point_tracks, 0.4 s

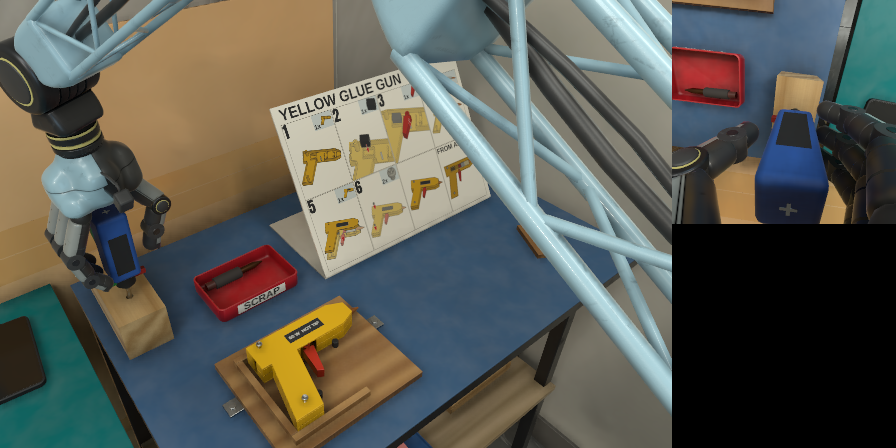R -302 38 788, 6 76 64, -76 46 -47, 63, tips 0 -40 175, 30 44 178, 0 46 178, -30 44 178. Camera 1407, -1 -80 -60
0: (94.2, 181.5, 0.711)
1: (149.7, 236.1, 0.807)
2: (94.9, 264.1, 0.768)
3: (0.000, -0.040, 0.175)
4: (0.030, 0.044, 0.178)
5: (0.000, 0.046, 0.178)
6: (-0.030, 0.044, 0.178)

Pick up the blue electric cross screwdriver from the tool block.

0: (94.5, 153.6, 0.694)
1: (144.4, 219.8, 0.787)
2: (80.4, 243.0, 0.739)
3: (0.000, -0.048, 0.176)
4: (0.030, 0.046, 0.178)
5: (0.000, 0.045, 0.178)
6: (-0.030, 0.046, 0.178)
